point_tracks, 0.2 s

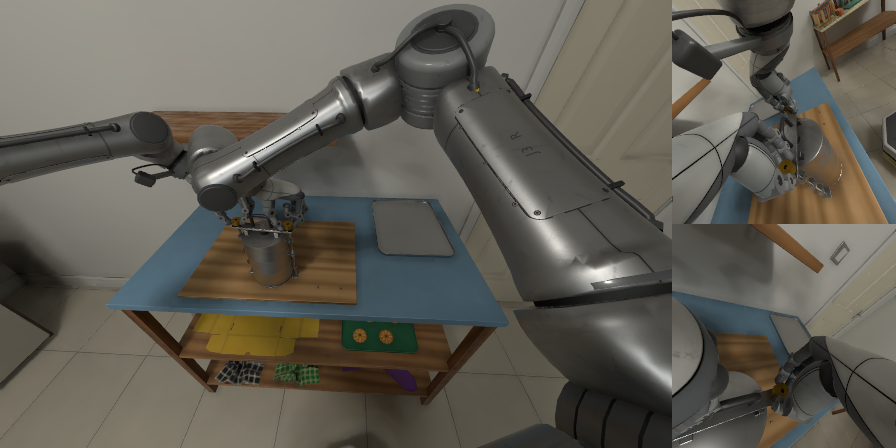R -122 -1 556, 0 79 62, 77 -39 50, 17, tips 16 35 135, 26 68 135, 7 69 135, -11 47 60. L -256 -12 570, 1 78 62, -96 17 -21, 18, tips 16 -34 134, 26 -67 135, 7 -68 136, -11 -47 60. Base. Head -14 38. Camera 553, 0 -79 -62
0: (278.2, 178.7, 0.482)
1: (279.1, 225.6, 0.547)
2: (292.4, 219.7, 0.566)
3: (0.016, 0.035, 0.135)
4: (0.026, 0.068, 0.135)
5: (0.007, 0.069, 0.135)
6: (-0.011, 0.047, 0.060)
10: (218.7, 175.0, 0.495)
11: (226.4, 219.4, 0.566)
12: (242.0, 217.0, 0.574)
13: (0.016, -0.034, 0.134)
14: (0.026, -0.067, 0.135)
15: (0.007, -0.068, 0.136)
16: (-0.011, -0.047, 0.060)
base: (0.000, 0.000, 0.000)
head: (-0.241, 0.662)

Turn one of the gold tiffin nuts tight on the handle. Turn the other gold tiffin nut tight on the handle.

0: (278.5, 178.2, 0.482)
1: (279.6, 225.1, 0.547)
2: (292.4, 219.5, 0.565)
3: (0.016, 0.034, 0.135)
4: (0.026, 0.069, 0.135)
5: (0.007, 0.070, 0.135)
10: (218.4, 174.6, 0.495)
11: (226.6, 219.1, 0.566)
12: (241.4, 216.8, 0.573)
13: (0.016, -0.033, 0.134)
14: (0.026, -0.068, 0.135)
15: (0.007, -0.068, 0.135)
